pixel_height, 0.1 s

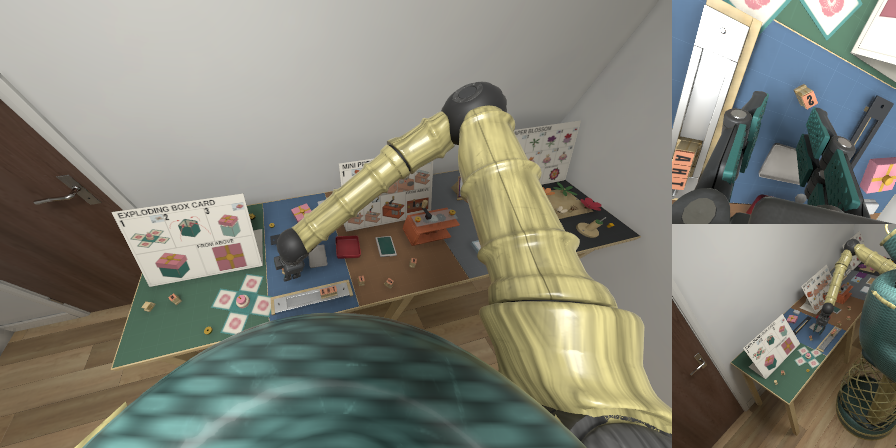R -160 699 358, -23 95 19, -34 -26 90, 40. Base. Camera 818, 0 78 62, 100 0 0

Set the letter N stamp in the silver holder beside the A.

R275259141505494498500 B500500500
